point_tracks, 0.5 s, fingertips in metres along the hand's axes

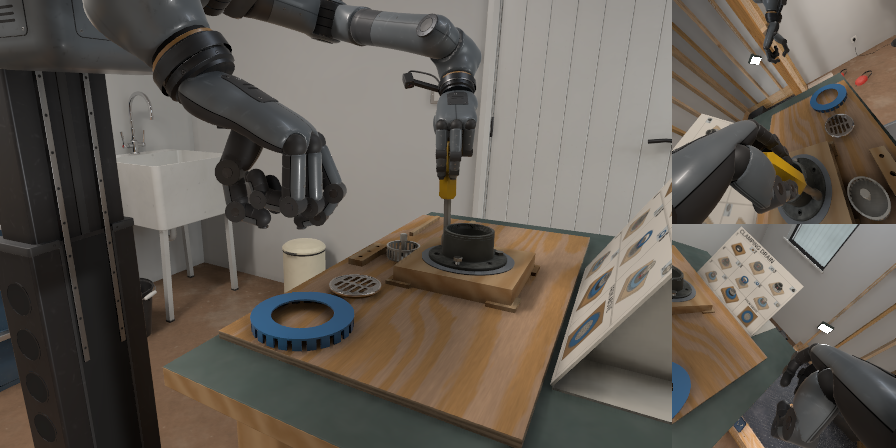R -48 5 406, 1 96 27, 96 6 -26, 9, tips 17 29 107, 25 64 109, 6 44 75, -13 40 67. L 192 -96 808, 2 96 26, 17 -26 95, 20, tips 17 -28 123, 25 -63 124, 6 -66 125, -13 -41 58. Base. Camera 319, 0 -96 -27
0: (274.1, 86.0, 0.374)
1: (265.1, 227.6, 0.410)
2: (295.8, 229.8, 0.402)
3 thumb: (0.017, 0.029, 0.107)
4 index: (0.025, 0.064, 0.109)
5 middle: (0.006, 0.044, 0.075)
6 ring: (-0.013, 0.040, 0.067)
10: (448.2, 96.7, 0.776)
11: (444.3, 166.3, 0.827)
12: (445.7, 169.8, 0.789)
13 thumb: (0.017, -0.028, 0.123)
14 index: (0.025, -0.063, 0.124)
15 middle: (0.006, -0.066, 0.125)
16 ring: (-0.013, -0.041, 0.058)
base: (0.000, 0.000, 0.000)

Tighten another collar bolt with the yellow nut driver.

0: (274.8, 86.3, 0.374)
1: (265.6, 228.1, 0.409)
2: (296.4, 230.3, 0.402)
4 index: (0.026, 0.064, 0.109)
10: (450.6, 96.5, 0.778)
11: (453.0, 167.1, 0.815)
12: (440.9, 168.1, 0.806)
13 thumb: (0.018, -0.049, 0.116)
14 index: (0.024, -0.054, 0.121)
15 middle: (0.006, -0.053, 0.120)
16 ring: (-0.013, -0.042, 0.056)
